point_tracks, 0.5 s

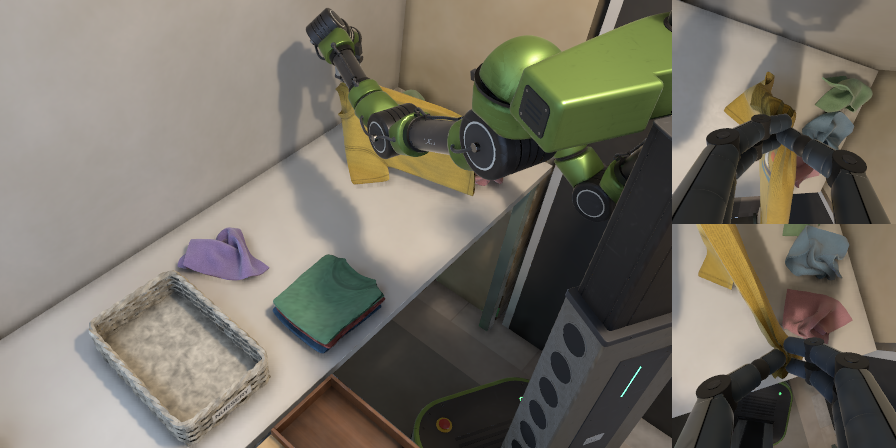R 351 -253 1593, -13 36 92, 81 -50 31, 0, tips 0 -7 142, 12 8 144, -12 8 144. L 43 -397 1727, 13 54 83, 55 -74 39, 0, tips 0 2 140, 12 -1 143, -12 -9 145. Base. Camera 2050, 1 -70 -72
0: (492.3, 96.3, 1.482)
1: (472.0, 124.0, 1.589)
2: (477.9, 120.4, 1.596)
3: (0.000, -0.007, 0.142)
4: (0.012, 0.008, 0.144)
5: (-0.012, 0.008, 0.144)
10: (345.9, 43.1, 1.627)
11: (352.9, 74.9, 1.731)
12: (348.9, 79.6, 1.723)
13: (0.000, 0.002, 0.140)
14: (0.012, -0.001, 0.143)
15: (-0.012, -0.009, 0.145)
base: (0.000, 0.000, 0.000)

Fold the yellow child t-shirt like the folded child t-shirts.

0: (509.8, 72.1, 1.473)
1: (485.2, 91.5, 1.588)
2: (491.3, 87.7, 1.592)
3: (0.000, 0.016, 0.128)
4: (0.012, -0.010, 0.135)
5: (-0.012, -0.011, 0.135)
10: (354.4, 15.5, 1.614)
11: (362.0, 46.4, 1.722)
12: (358.4, 51.6, 1.715)
13: (0.000, -0.017, 0.129)
14: (0.012, 0.012, 0.135)
15: (-0.012, 0.012, 0.135)
